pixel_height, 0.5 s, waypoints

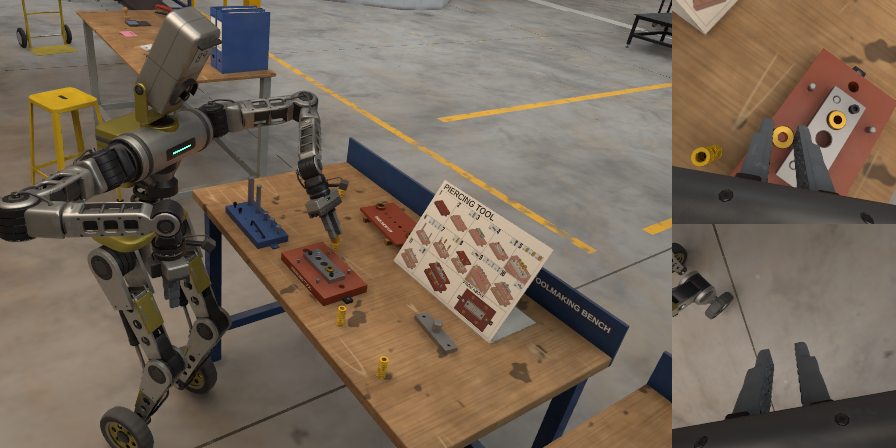R -281 841 1018, 0 100 0, 55 0 -83, 22. L 93 913 1469, 44 85 -28, -54 0 -84, 21. Base. Camera 1032, 5 51 86, 99 -10 0

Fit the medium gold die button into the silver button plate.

R171297191 L323251084500518500479 B500500500
